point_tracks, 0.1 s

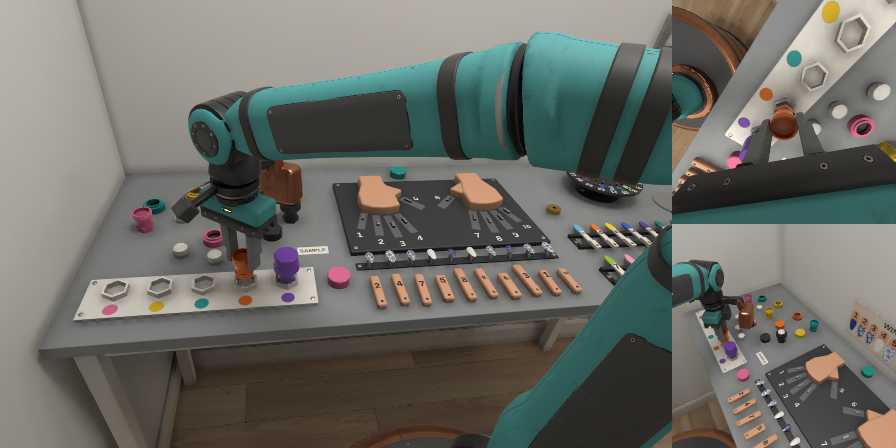R -152 54 693, -5 81 59, -87 -32 37, 34. Camera 527, 5 -81 -59
0: (235.8, 193.8, 0.622)
1: (255.5, 261.6, 0.683)
2: (229.5, 250.3, 0.702)

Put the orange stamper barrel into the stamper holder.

0: (236.2, 194.5, 0.622)
1: (253.3, 261.1, 0.685)
2: (231.9, 251.8, 0.701)
